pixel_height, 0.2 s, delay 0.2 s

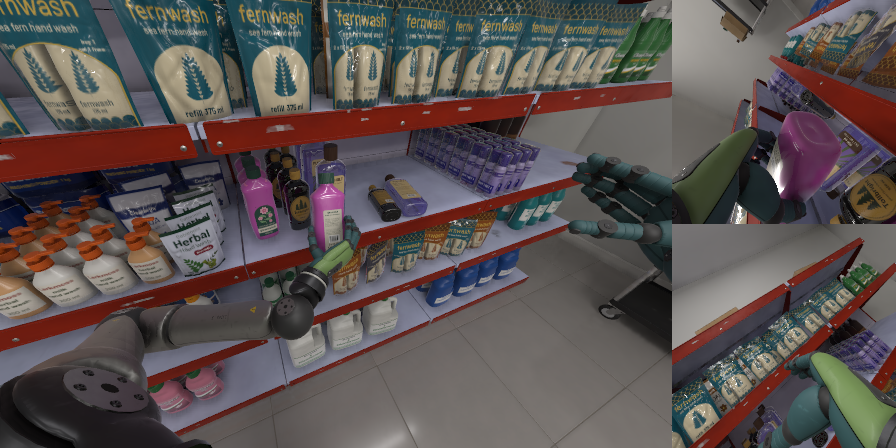R 318 143 250, -81 -8 58, 57 -35 74, 96, tips 15 -12 123, 21 106 124, 4 106 125, -13 107 122, -28 104 102. L -17 342 429, -22 -23 95, -97 -5 -23, 70, tips 16 -6 125, 22 -91 125, 5 -92 125, -12 -87 122, -28 -88 110. Camera 465, 0 61 79, 100 0 0

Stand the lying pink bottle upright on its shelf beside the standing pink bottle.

R589192322 L295233123528479507485t498453488i499527498m499517498r500508500
